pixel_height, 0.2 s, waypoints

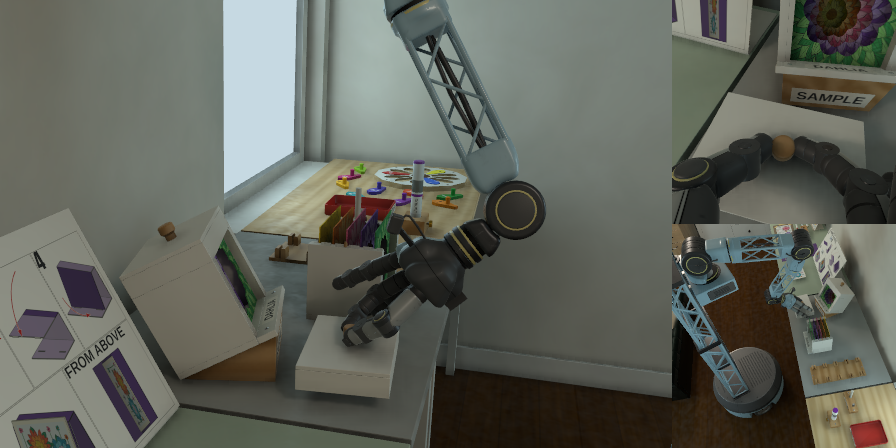R 45 447 1034, -76 64 -3, -5 -1 100, 16, tips 0 -22 175, 30 112 167, 0 18 178, -30 112 167. Camera 533, 1 27 96, 100 -4 0

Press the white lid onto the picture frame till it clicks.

R357293136501501500486t500518493i500495503m500473487r500496503
